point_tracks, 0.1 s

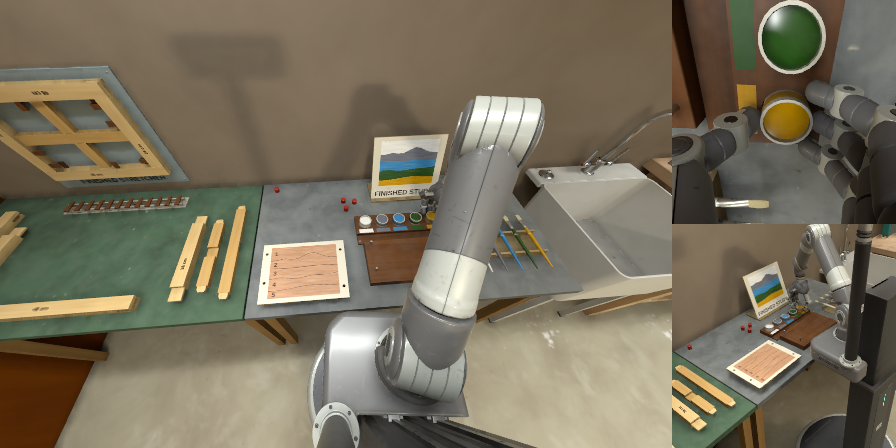R 400 -35 923, 0 58 81, -8 -81 58, 45, tips 0 -33 176, 30 27 177, 0 35 178, -30 26 177. Base. Camera 777, 0 -58 -81
0: (443.5, 194.5, 0.826)
1: (434.8, 220.8, 0.905)
2: (429.6, 208.5, 0.942)
3: (0.000, -0.033, 0.176)
4: (0.030, 0.027, 0.177)
5: (0.000, 0.035, 0.178)
6: (-0.030, 0.026, 0.177)
base: (0.000, 0.000, 0.000)

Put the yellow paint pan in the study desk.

0: (443.5, 194.5, 0.826)
1: (435.0, 221.4, 0.903)
2: (429.4, 208.0, 0.944)
3: (0.000, -0.036, 0.176)
4: (0.030, 0.031, 0.177)
5: (0.000, 0.038, 0.178)
6: (-0.030, 0.030, 0.177)
